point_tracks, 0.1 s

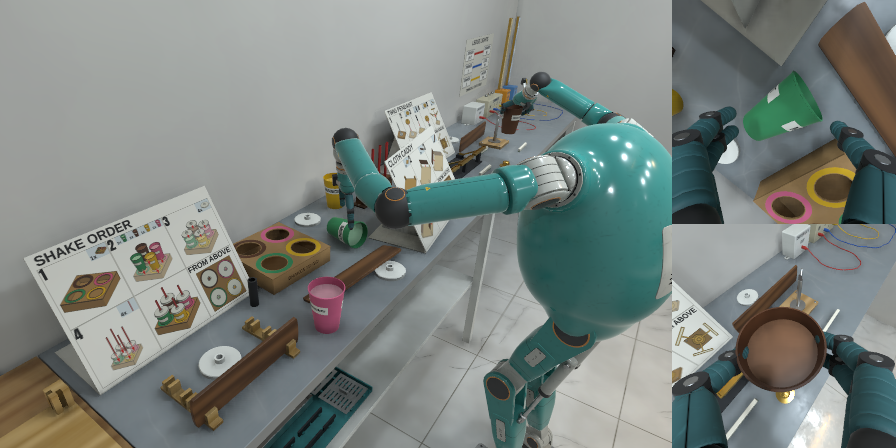R 750 -478 1905, -4 22 97, 100 -4 5, 71, tips 0 -47 146, 12 42 147, -12 41 147. L 37 -35 1355, 5 81 59, 10 58 -81, 104, tips 0 61 145, 12 -60 147, -12 -60 147. Base. Camera 722, 0 -88 -48
0: (525.1, 96.0, 1.788)
1: (501.7, 110.3, 1.902)
2: (522.8, 109.7, 1.907)
3: (0.000, -0.047, 0.146)
4: (0.012, 0.042, 0.147)
5: (-0.012, 0.041, 0.147)
10: (346.0, 176.9, 1.285)
11: (349.9, 223.5, 1.305)
12: (345.0, 200.4, 1.405)
13: (0.000, 0.061, 0.145)
14: (0.012, -0.060, 0.147)
15: (-0.012, -0.060, 0.147)
base: (0.000, 0.000, 0.000)

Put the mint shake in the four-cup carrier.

0: (525.2, 95.8, 1.787)
1: (503.4, 110.1, 1.902)
2: (521.2, 109.6, 1.906)
3: (0.000, -0.026, 0.144)
4: (0.012, 0.024, 0.145)
5: (-0.012, 0.024, 0.145)
10: (348.4, 177.4, 1.284)
11: (347.3, 224.1, 1.305)
12: (347.8, 200.6, 1.405)
